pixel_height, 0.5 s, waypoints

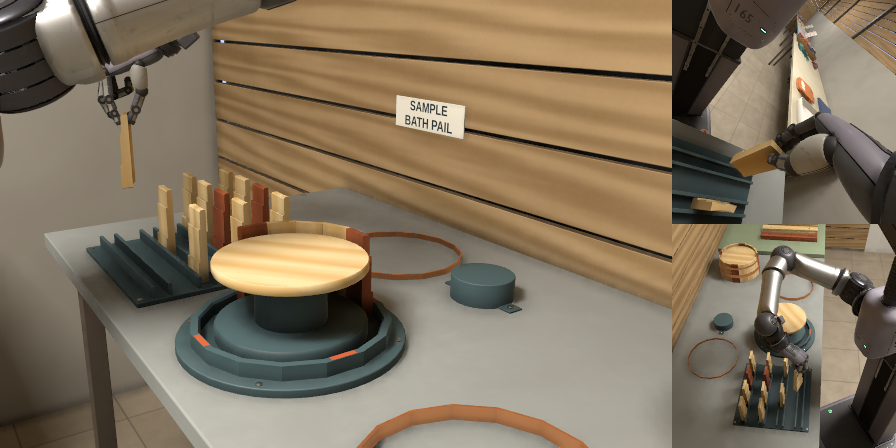R -318 149 1040, -7 100 -1, -98 -7 -20, 4, tips 12 30 104, 20 46 106, 5 46 106, -8 35 48. Base. Camera 380, 0 29 96, 100 0 0

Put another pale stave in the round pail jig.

R166123235498541500496t502511496i499495498m499496498r499501499 B500500500
